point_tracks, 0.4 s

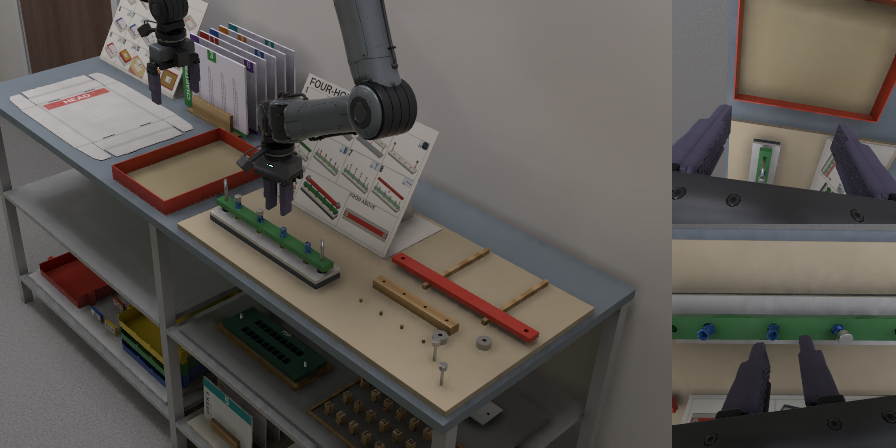R -123 -40 1962, -2 85 53, -81 -33 49, 29. L -375 -308 2145, -2 85 53, 74 -34 57, 94. Base. Camera 1145, 2 -85 -53
0: (277.0, 154.7, 1.899)
1: (286.6, 208.2, 1.950)
2: (268.6, 200.9, 1.975)
10: (170.7, 42.4, 2.081)
11: (195.0, 85.0, 2.177)
12: (153.8, 97.7, 2.112)
base: (0.000, 0.000, 0.000)

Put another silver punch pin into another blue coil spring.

0: (307.3, 168.6, 1.833)
1: (316.4, 223.6, 1.884)
2: (297.4, 215.8, 1.908)
10: (170.8, 42.2, 2.081)
11: (195.0, 84.9, 2.178)
12: (153.8, 97.6, 2.112)
